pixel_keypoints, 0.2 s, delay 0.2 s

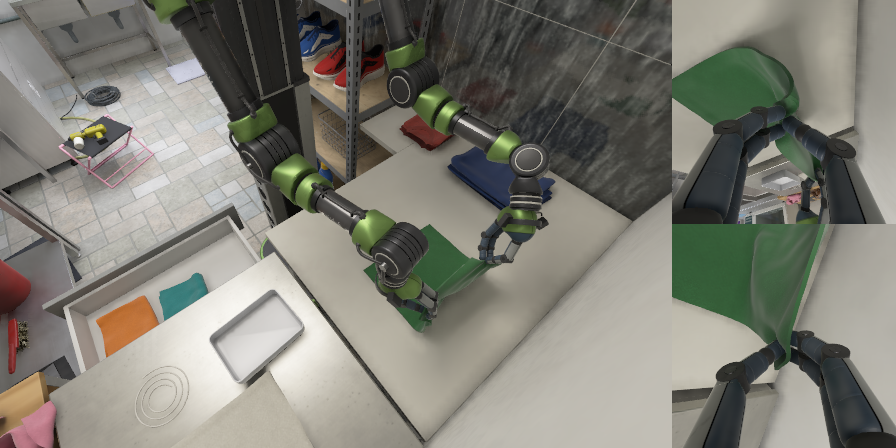R 200 190 698, 63 59 50, 71 -19 -68, 0, tips 0 -5 146, 12 5 147, -12 6 147. L 375 80 768, -23 73 64, 14 68 -72, 0, tips 0 7 145, 12 -7 146, -12 -5 146. Base. Camera 1710, -2 -57 -82

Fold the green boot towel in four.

R555575517577615518588615512t500527483i500479488m500478488 L673485513648545510643533516t500476486i500519491m500518490 B500500500
